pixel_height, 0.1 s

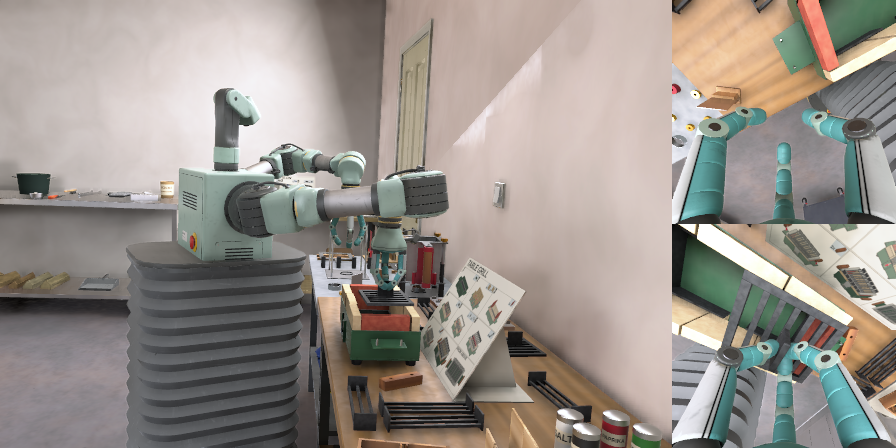R 144 331 1455, 0 100 0, 7 0 -100, 2, tips 0 -14 146, 5 4 146, -5 4 144. L 50 278 1804, 0 100 0, 7 1 -100, 47, tips 0 32 146, 27 -16 147, -27 -16 146. Base. Camera 517, 1 12 99, 100 -4 0

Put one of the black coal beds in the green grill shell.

R382284182501500500519t499526483i480479479m524485479 L347241239500500500499t500501500i500500500m500500500 B500500500
